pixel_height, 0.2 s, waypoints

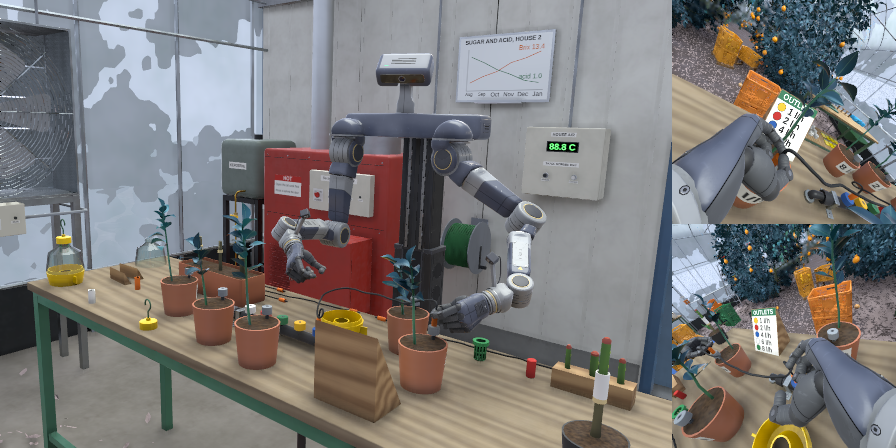R -34 429 1531, 77 54 -34, -41 0 -91, 22, tips 16 21 106, 16 73 108, 6 43 74, -10 40 66, -21 39 60. L 245 449 1287, -89 33 31, 33 0 95, 0, tips 18 -39 105, 19 -53 107, 7 -45 63, -10 -43 56, -22 -42 51. Base. Camera 624, 0 18 98, 100 -3 0

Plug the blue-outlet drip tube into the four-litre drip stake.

R319276194500500500500t500500501i500500500m500500500r500500500l500500499 L429318161501500499500t504477485i506525482m500500500r500500500l500500500 B500500500
